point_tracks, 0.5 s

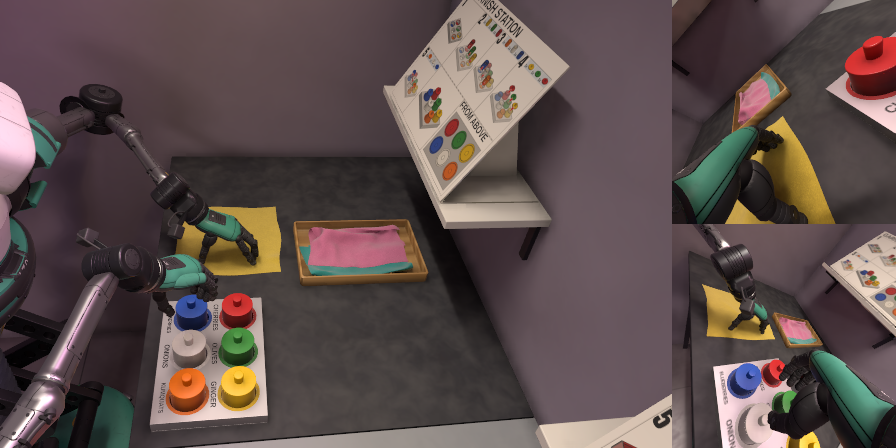R -274 136 989, -4 72 69, 62 -52 58, 44, tips 15 17 125, 21 77 125, 4 76 126, -13 77 122, -28 79 109. L -252 84 1280, -6 76 65, -99 3 -12, 96, tips 13 11 121, 21 -106 124, 4 -106 125, -12 -107 122, -28 -104 102. Base. Camera 1694, 10 -77 -64
0: (171.0, 253.1, 0.906)
1: (167.8, 310.0, 0.970)
2: (195.9, 288.3, 1.008)
3: (0.015, 0.017, 0.125)
4: (0.021, 0.077, 0.125)
5: (0.004, 0.076, 0.126)
6: (-0.013, 0.077, 0.122)
7: (-0.028, 0.079, 0.109)
10: (222.5, 220.0, 1.201)
11: (200.9, 260.3, 1.272)
12: (251.7, 258.4, 1.287)
13: (0.013, 0.011, 0.121)
14: (0.021, -0.106, 0.124)
15: (0.004, -0.106, 0.125)
16: (-0.012, -0.107, 0.122)
17: (-0.028, -0.104, 0.102)
base: (0.000, 0.000, 0.000)

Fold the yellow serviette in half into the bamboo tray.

0: (168.9, 249.3, 0.915)
1: (165.8, 306.4, 0.978)
2: (193.4, 283.9, 1.017)
4: (0.021, 0.076, 0.125)
5: (0.004, 0.077, 0.126)
7: (-0.028, 0.080, 0.109)
10: (223.5, 213.4, 1.196)
11: (200.9, 254.1, 1.266)
12: (252.0, 252.9, 1.281)
13: (0.015, 0.009, 0.123)
15: (0.005, -0.105, 0.125)
16: (-0.012, -0.106, 0.122)
17: (-0.028, -0.104, 0.103)
